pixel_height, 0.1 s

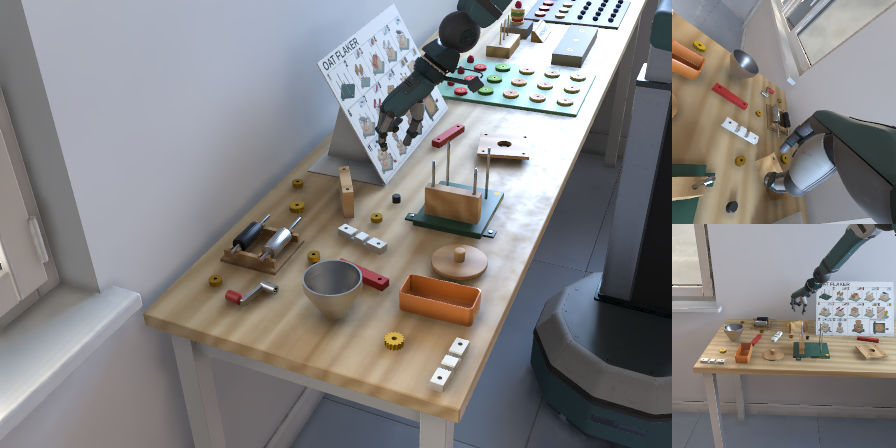R 84 683 1331, -14 98 11, -87 -7 -48, 22, tips 15 21 124, 15 72 125, 7 44 74. Base. Camera 849, -3 54 84, 100 5 0

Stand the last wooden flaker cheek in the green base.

R376150140488520494499t500500500i500500500m500500500 B500500500
